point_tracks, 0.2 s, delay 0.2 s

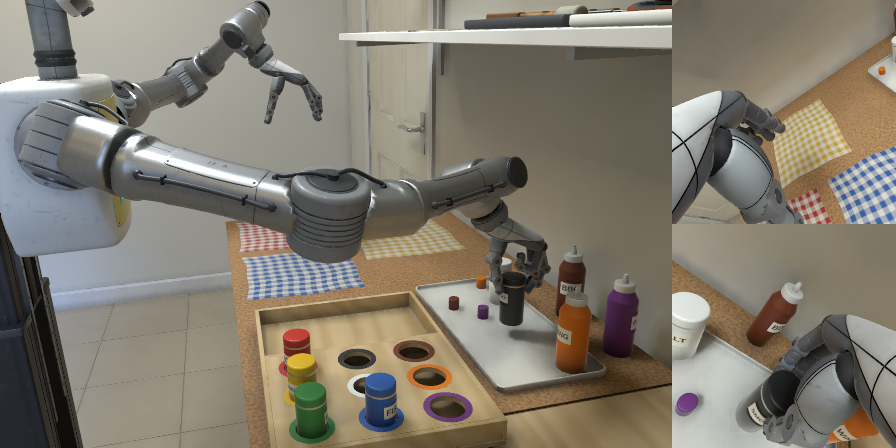R 334 112 1077, 4 95 32, 98 -9 15, 37, tips 14 20 134, 26 73 136, 7 72 135, -11 45 61. L -105 -261 1416, 4 95 31, -97 12 -23, 104, tips 9 10 133, 25 -112 135, 6 -113 135, -11 -113 131. Base. Camera 568, -4 -95 -32
0: (518.2, 222.3, 1.039)
1: (500.0, 285.0, 1.072)
2: (528.6, 281.8, 1.081)
3: (0.014, 0.020, 0.134)
4: (0.026, 0.073, 0.136)
5: (0.007, 0.072, 0.135)
6: (-0.011, 0.045, 0.061)
10: (288.8, 65.6, 1.378)
11: (266.9, 118.2, 1.402)
12: (316.5, 114.4, 1.431)
13: (0.009, 0.010, 0.133)
14: (0.025, -0.112, 0.135)
15: (0.006, -0.113, 0.135)
16: (-0.011, -0.113, 0.131)
base: (0.000, 0.000, 0.000)

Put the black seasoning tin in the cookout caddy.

0: (509.4, 199.0, 1.016)
1: (495.2, 263.5, 1.051)
2: (516.5, 261.1, 1.057)
3: (0.016, 0.044, 0.129)
4: (0.024, 0.060, 0.132)
5: (0.007, 0.062, 0.131)
6: (-0.011, 0.047, 0.060)
10: (288.7, 65.6, 1.379)
11: (266.8, 118.2, 1.402)
12: (316.5, 114.4, 1.431)
